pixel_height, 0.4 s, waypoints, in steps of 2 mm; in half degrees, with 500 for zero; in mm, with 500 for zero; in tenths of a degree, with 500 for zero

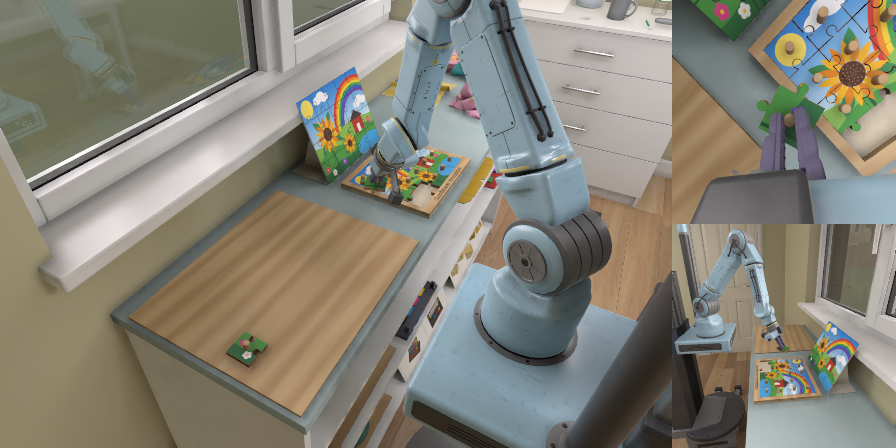R 94 621 934, -24 85 48, 90 0 44, 10. Base. Camera 1504, 0 63 77, 100 0 0

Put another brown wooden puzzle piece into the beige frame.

R415169441500530500498 B500500500
